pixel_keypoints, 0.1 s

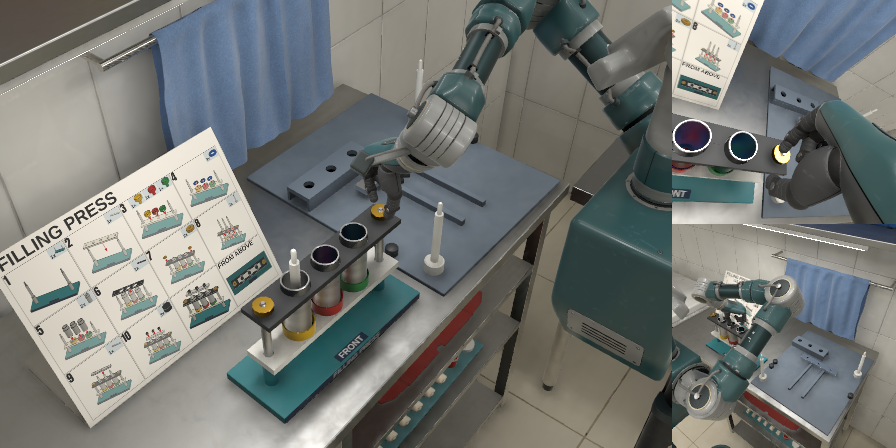R 68 -31 1168, 0 73 68, -47 -60 64, 15, tips 15 26 124, 15 68 125, 6 43 74, -10 40 66, -21 39 59. Base. Camera 1036, -1 -73 -68

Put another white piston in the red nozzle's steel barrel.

R562370530563473528554452529t500501500i500499500m500500500r500500500l500500500 B500500500
